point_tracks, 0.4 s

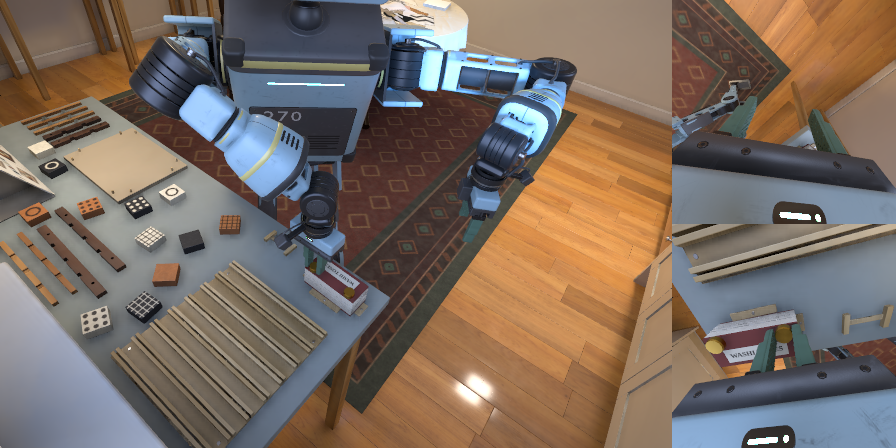R -47 91 885, -8 69 72, -79 -49 38, 23. L 294 -1 889, -8 70 71, -13 70 -71, 73. Base. Camera 767, 8 -70 -71
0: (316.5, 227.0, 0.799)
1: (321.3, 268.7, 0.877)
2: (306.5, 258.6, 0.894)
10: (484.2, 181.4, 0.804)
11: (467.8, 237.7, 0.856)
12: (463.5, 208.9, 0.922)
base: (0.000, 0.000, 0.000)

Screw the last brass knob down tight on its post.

0: (316.6, 227.0, 0.799)
1: (318.9, 273.0, 0.868)
2: (309.0, 254.6, 0.902)
10: (484.3, 181.5, 0.804)
11: (467.8, 237.8, 0.856)
12: (463.5, 209.0, 0.922)
